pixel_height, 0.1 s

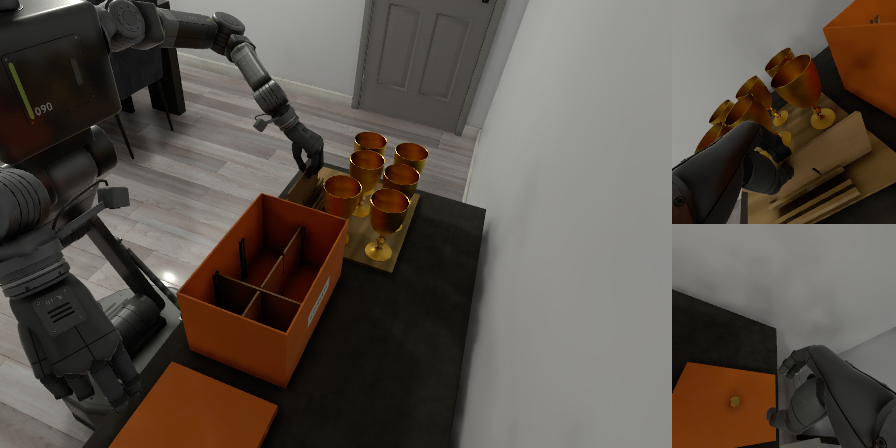R -219 491 254, 0 100 0, 71 0 -71, 52, tips 15 14 124, 24 80 125, 6 80 125, -10 40 66, -22 39 60. L -11 700 980, 8 100 -4, -94 9 34, 0, tips 15 -39 124, 24 -51 125, 7 -51 125, -10 -40 60, -21 -39 54. Base. Camera 826, 6 67 74, 100 -9 0

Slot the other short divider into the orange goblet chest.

Rt500500500i500499500m500500500r500501500l501500500 L307168137t505463478i494518490m497519488r500500500l501500500 B500500500
